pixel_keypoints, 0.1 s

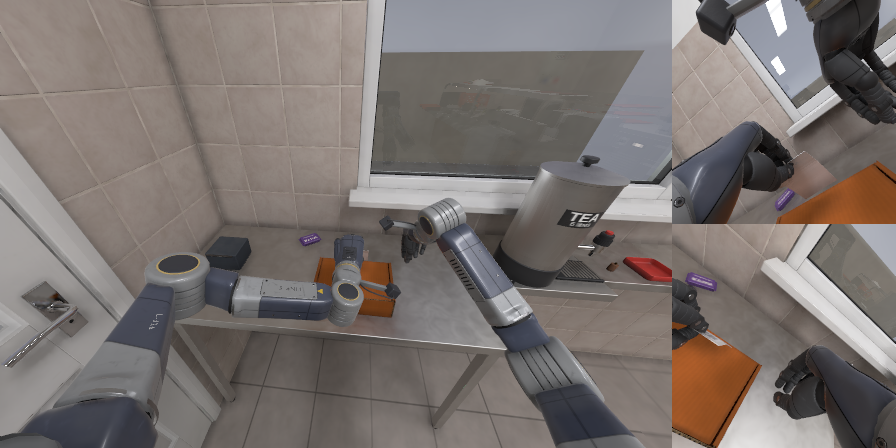R 208 96 659, 0 83 56, 12 -56 82, 4, tips 15 38 124, 21 56 125, 4 57 125, -12 57 122, -28 59 110. L 58 79 665, 9 16 98, -8 99 -15, 0, tips 16 -42 124, 21 -52 126, 3 -53 125, -12 -46 121, -27 -49 110. Base. Camera 627, 0 -83 -56

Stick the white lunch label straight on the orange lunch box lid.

R576497502569552497568541507t500499500i500500500m500500500r500500500l500501500 L518536500518544500519534500t503487495i499511495m501504498r500500500l500499500 B500500500
